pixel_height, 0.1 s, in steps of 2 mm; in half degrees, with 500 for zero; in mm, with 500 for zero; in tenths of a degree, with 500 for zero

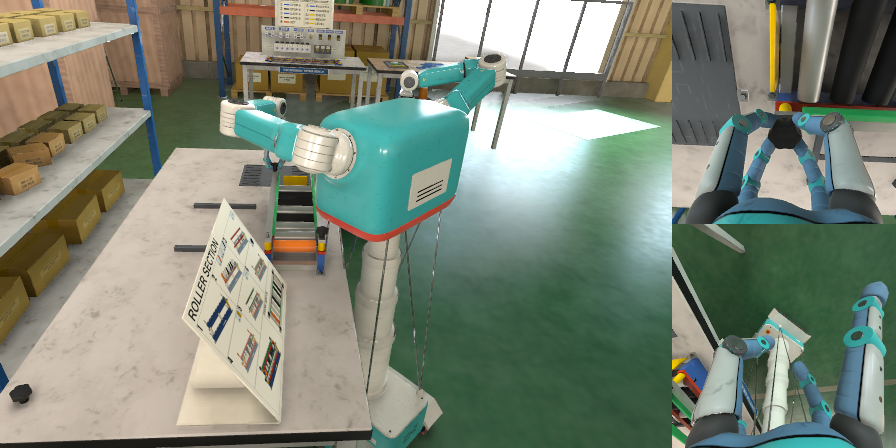R 287 518 1639, -1 100 0, 64 1 -77, 32, tips 0 -23 123, 92 0 112, 0 23 123, -94 0 111. L -189 602 1475, 1 100 1, 79 0 -62, 28, tips 0 21 123, 20 0 123, 0 -20 123, -21 0 122. Base. Camera 1586, 3 49 87, 100 -6 0

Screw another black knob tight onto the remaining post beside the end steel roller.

R400135534500500500501t500500500i504500496m500501500r497500497 L274164493500497500501t500502500i502500500m500498500r498500500 B500500500
